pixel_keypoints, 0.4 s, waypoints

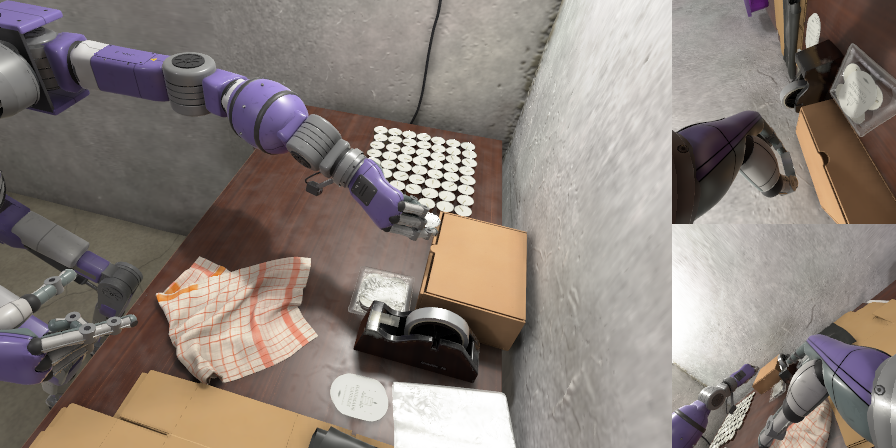R -280 88 496, 55 -41 73, 83 38 -41, 72, tips 15 -12 123, 15 105 124, 6 43 74, -10 40 66. L 146 -3 694, 89 25 38, -14 -65 75, 20, tips 15 -22 124, 15 -69 125, 6 -44 66, -10 -42 59. Camera 607, 4 -73 -68

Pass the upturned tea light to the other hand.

R209663563293557541329596569t500517501i500480502m500500500r500500500 L504444507562487497567497509t500495499i500505499m500500499r500501500
